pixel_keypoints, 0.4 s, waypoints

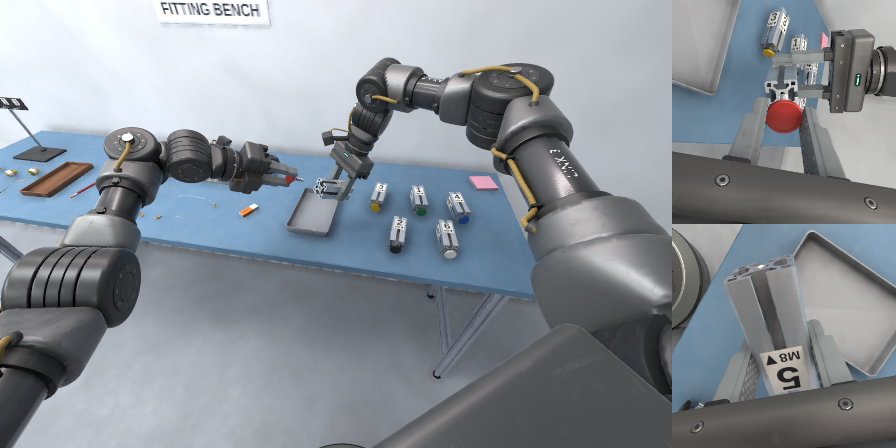R 1 -90 723, -39 75 54, -53 -66 53, 40. L -112 -110 631, 75 6 66, 59 -51 -63, 29. Camera 1398, 0 -72 -69

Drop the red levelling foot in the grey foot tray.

R522408490516470523510465488 L401412499456420503448437496
